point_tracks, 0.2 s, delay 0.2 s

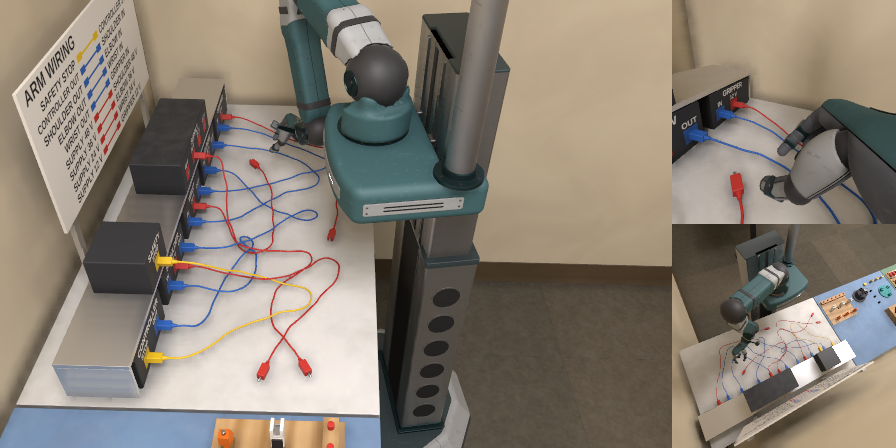R -164 -219 1639, -59 46 66, 10 -77 63, 18, tips 15 24 124, 15 70 126, 6 44 74. Base. Camera 1814, 1 -75 -66
0: (298.5, 115.5, 1.559)
1: (272.8, 146.3, 1.627)
2: (275.1, 136.7, 1.651)
3: (0.015, 0.024, 0.124)
4: (0.015, 0.070, 0.126)
5: (0.006, 0.044, 0.074)
base: (0.000, 0.000, 0.000)

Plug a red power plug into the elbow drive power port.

0: (307.3, 131.0, 1.580)
1: (272.4, 151.7, 1.637)
2: (277.8, 144.2, 1.664)
3: (0.016, 0.024, 0.124)
4: (0.015, 0.069, 0.126)
5: (0.006, 0.043, 0.074)
